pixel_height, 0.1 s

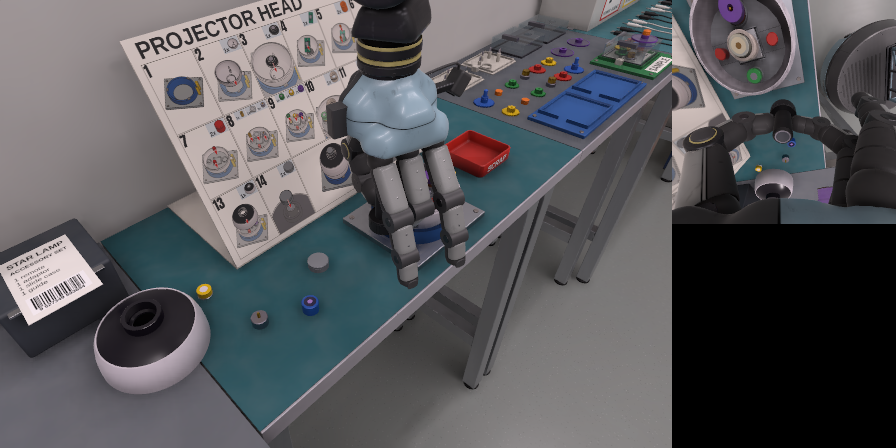R 44 349 421, 1 100 0, 46 0 -89, 17, tips 0 -23 157, 30 96 176, 0 18 159, -30 95 176. Camera 439, -3 66 75, 100 4 0

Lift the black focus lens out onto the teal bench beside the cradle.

R376239055500495500485t500504498i500500500m500493497r500500500
